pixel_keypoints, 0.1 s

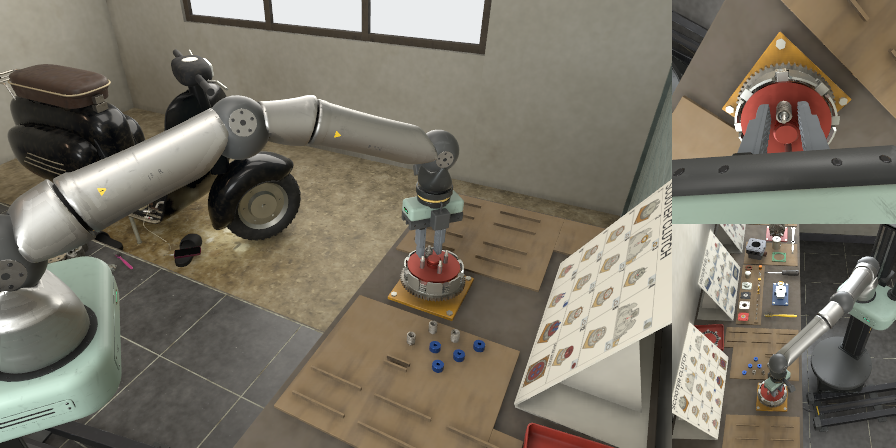R 193 52 1055, 3 83 56, 96 -18 21, 28. Base. Camera 1506, -3 -83 -56

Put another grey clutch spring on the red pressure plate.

R596458497581536497602530497 B500500500
